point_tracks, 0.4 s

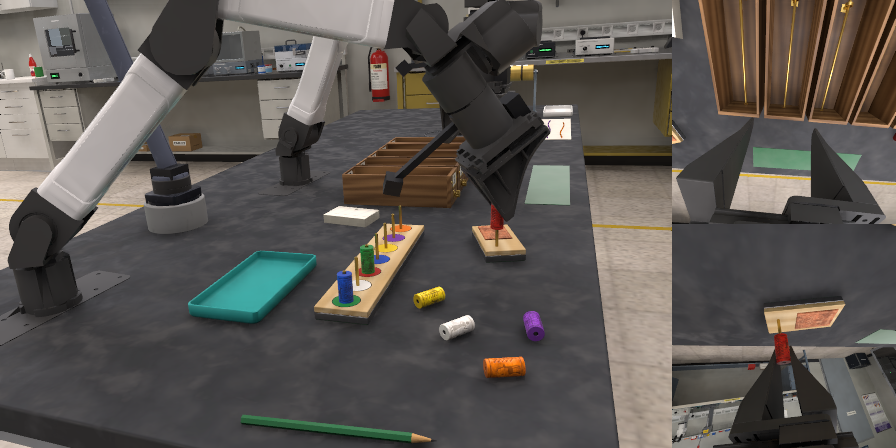R 210 -17 724, 63 71 32, -12 -32 94, 15. L 209 -162 1023, 5 95 32, 45 -30 84, 75. Camera 287, -7 -95 -31
0: (447.4, 137.2, 0.686)
1: (507.1, 213.3, 0.707)
2: (496.2, 205.2, 0.740)
10: (453.3, 61.9, 0.985)
11: (459.5, 127.4, 1.063)
12: (444.3, 136.6, 0.983)

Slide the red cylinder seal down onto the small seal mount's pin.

0: (447.9, 142.1, 0.687)
1: (505.2, 217.1, 0.714)
2: (497.5, 211.2, 0.737)
